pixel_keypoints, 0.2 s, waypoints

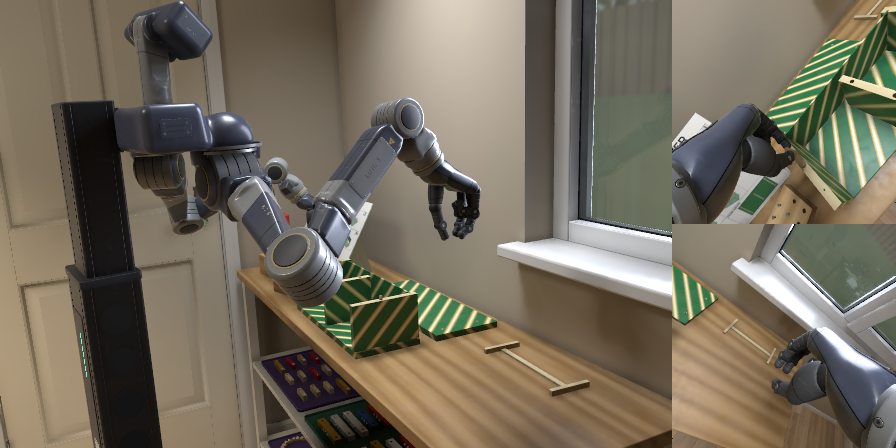R 211 13 1080, 6 98 20, 92 -13 38, 14, tips 15 32 125, 23 61 126, 6 61 126, -10 40 66, -22 39 60. L -37 47 1683, 7 98 20, -100 8 -5, 0, tips 15 -38 124, 16 -56 125, 6 -45 63, -10 -42 56, -22 -42 51. Base. Camera 1330, -6 -98 -20

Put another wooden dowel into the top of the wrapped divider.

R613411500604511499623507501t500500500m500500500r500500500l501500499 L504461453503527454510526454t502489496i502510496m500500500r500500500l501501501 B500501500
